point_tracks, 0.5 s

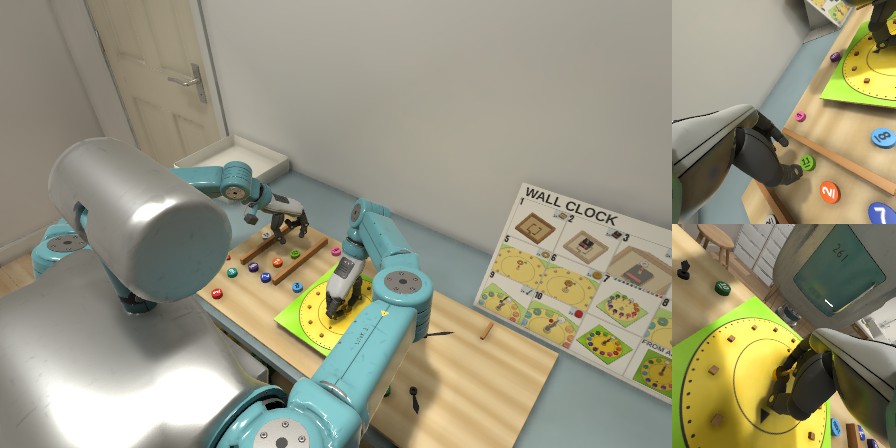R 21 194 975, 5 77 63, -68 49 -54, 9, tips 17 29 106, 18 64 108, 6 44 72. L -112 32 1120, 4 78 63, -90 30 -31, 21, tips 15 -22 124, 15 -72 126, 6 -44 74. Base. Camera 801, -4 -78 -62
0: (342.0, 272.2, 0.899)
1: (348.6, 306.1, 0.983)
2: (339.8, 313.9, 0.967)
3: (0.017, 0.029, 0.106)
4: (0.018, 0.064, 0.108)
5: (0.006, 0.044, 0.072)
10: (285.7, 197.4, 1.045)
11: (283.6, 238.1, 1.114)
12: (298.5, 233.1, 1.126)
13: (0.015, -0.022, 0.124)
14: (0.015, -0.072, 0.126)
15: (0.006, -0.044, 0.074)
base: (0.000, 0.000, 0.000)

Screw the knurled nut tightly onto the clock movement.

0: (343.2, 271.2, 0.901)
1: (349.8, 309.7, 0.975)
2: (341.0, 308.5, 0.979)
3: (0.019, 0.046, 0.098)
4: (0.021, 0.046, 0.098)
5: (0.006, 0.044, 0.067)
13: (0.015, -0.021, 0.124)
14: (0.015, -0.072, 0.125)
15: (0.006, -0.044, 0.075)
